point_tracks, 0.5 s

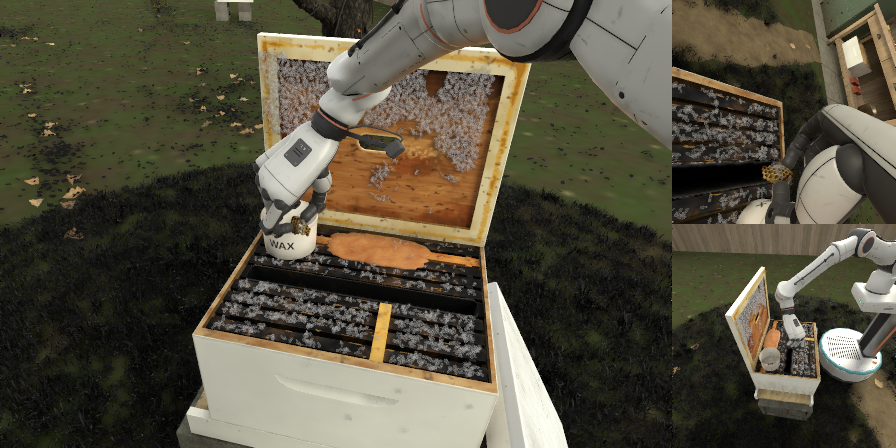R -77 3 825, -10 60 79, -77 46 -44, 9, tips 25 45 154, 25 87 156, 9 64 89, -14 61 80, -31 60 72. Camera 1220, 2 -84 -55
0: (295.6, 181.0, 0.730)
1: (300.3, 220.8, 0.832)
2: (287.5, 228.1, 0.819)
3: (0.025, 0.045, 0.154)
4: (0.025, 0.087, 0.156)
5: (0.009, 0.064, 0.089)
6: (-0.014, 0.061, 0.080)
7: (-0.031, 0.060, 0.072)

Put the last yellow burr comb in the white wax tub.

0: (284.0, 172.7, 0.779)
1: (290.2, 209.4, 0.883)
2: (280.5, 211.8, 0.878)
3: (0.025, 0.050, 0.153)
4: (0.026, 0.081, 0.154)
6: (-0.015, 0.061, 0.080)
7: (-0.030, 0.059, 0.073)
